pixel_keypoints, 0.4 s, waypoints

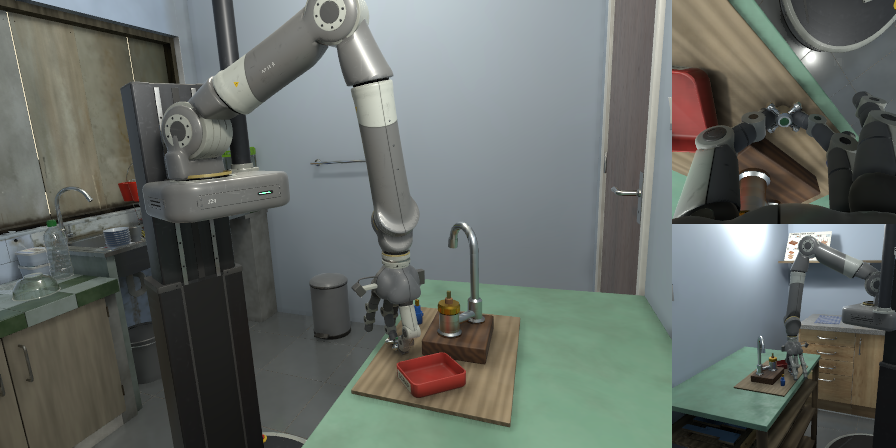R 138 254 915, 6 97 23, -34 -20 92, 20, tips 0 -23 175, 30 95 177, 0 20 179, -30 95 176. Base. Camera 473, -8 -98 -20

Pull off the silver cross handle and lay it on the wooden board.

R567559489577648465562626508t500480500i500523486m500520499r500520488 B500500500
